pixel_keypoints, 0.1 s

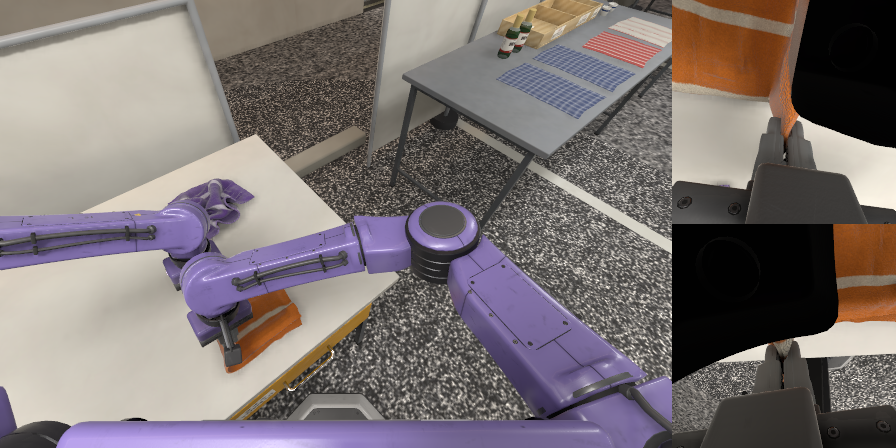R -217 227 586, -16 67 73, 77 -38 51, 7. L -289 144 639, -15 67 73, -77 38 -51, 8. Base. Head 0 54. Camera 1522, 0 -58 -81

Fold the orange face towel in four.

R387624506388670505398661501 L360546506365599506374591501 B500500500 E500500
